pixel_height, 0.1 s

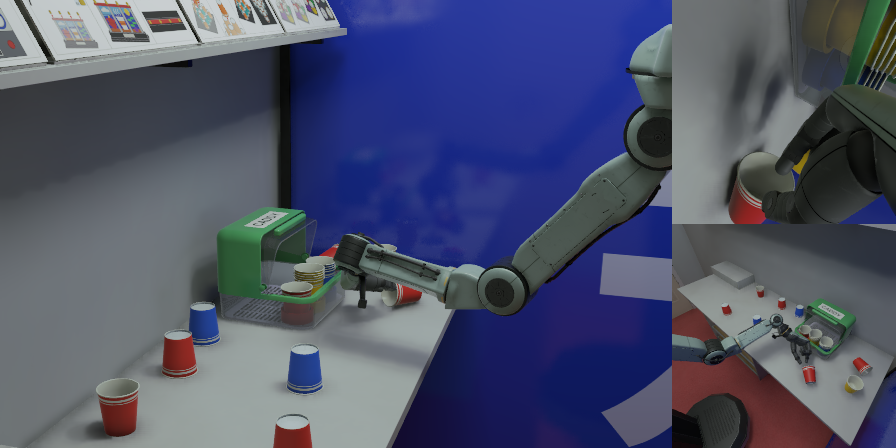R 118 678 1948, 72 41 56, -68 27 68, 9, tips 20 36 148, 21 76 150, 8 52 90, -13 48 79. Base. Camera 742, 0 26 97, 100 -1 0

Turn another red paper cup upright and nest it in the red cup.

R385286062500500500498t500503500i500497500m499500500r500500500
